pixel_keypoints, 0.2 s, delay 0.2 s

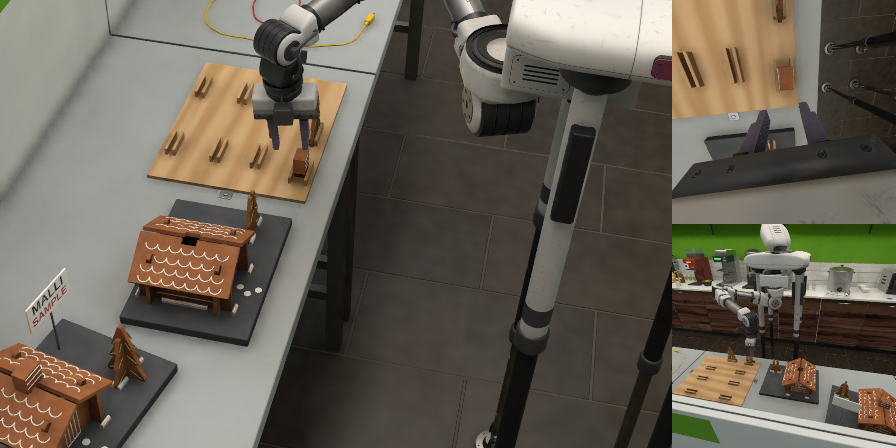R -83 -150 2008, 6 69 72, 100 0 -9, 42. Base. Camera 1383, 3 -73 -69

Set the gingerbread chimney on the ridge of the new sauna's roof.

R464295522447370520480377518 B500500500
